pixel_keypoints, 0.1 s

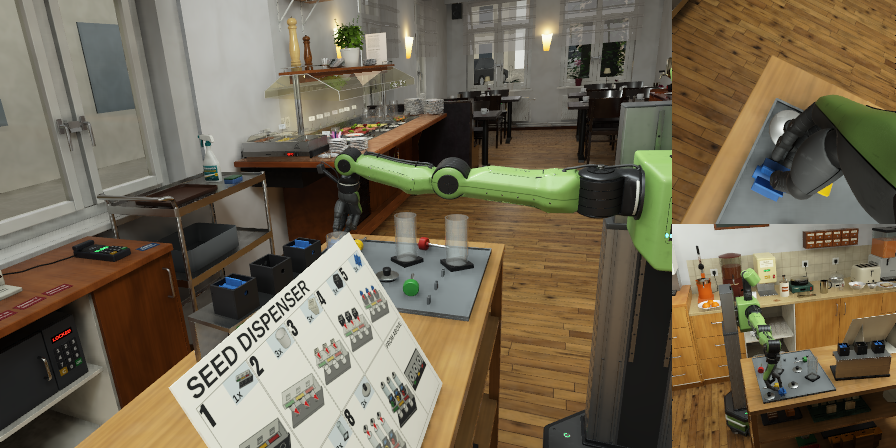R 6 28 1416, -31 95 -8, 41 21 89, 11, tips 15 34 124, 24 60 125, 6 60 125, -10 41 66. Base. Camera 519, -8 -95 -30

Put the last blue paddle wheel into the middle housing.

R513461499499516502502518496t500500500i500500500m500500500r500500500 B500500500
